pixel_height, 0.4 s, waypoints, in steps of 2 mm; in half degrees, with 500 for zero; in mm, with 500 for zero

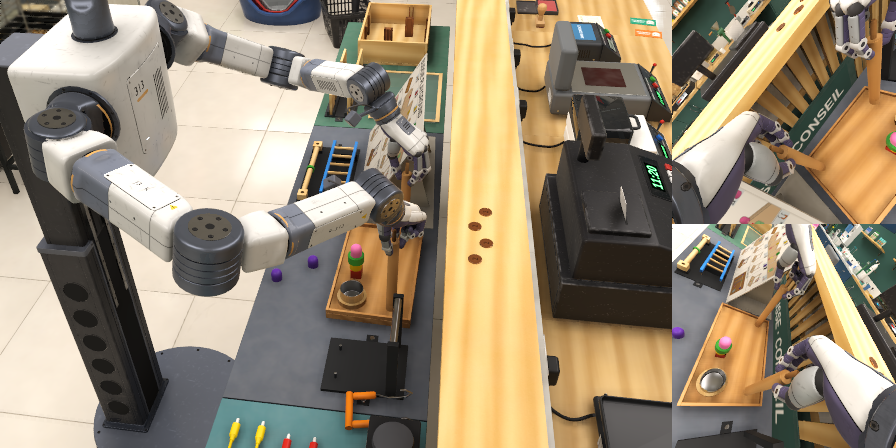R 95 888 1006, -1 100 0, 54 1 84, 15, tips 16 31 124, 23 61 125, 6 61 124, -10 40 63, -21 39 57. L 137 887 1233, 0 100 0, -86 0 51, 15, tips 15 -32 124, 24 -63 125, 6 -62 125, -10 -41 64, -21 -39 58. Camera 1887, -1 64 77, 100 2 0

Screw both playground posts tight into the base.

R392244500500563500486t501517495i499491497m500492497r500501495l501501497 L405175501500563500485t501482495i498512497m499509497r500500497l501499496
